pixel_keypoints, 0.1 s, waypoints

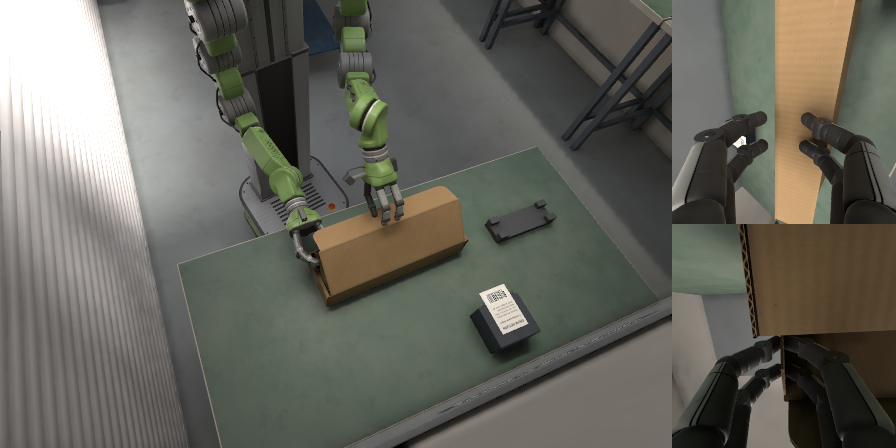R -42 95 1038, 38 85 -36, 92 -33 19, 0, tips 19 -8 146, 18 6 146, -18 6 147, -18 -7 147. L 125 -25 1028, 20 86 46, -36 -37 86, 37, tips 19 26 146, 18 -27 146, -18 -27 146, -18 27 147. Base. Camera 1936, 4 -48 -88

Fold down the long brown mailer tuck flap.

R466496500479557501486553501t500513494i500481490m500480490r500521489 L541418501542478503554491497t500502500i500500500m500500500r500500500 B501500500
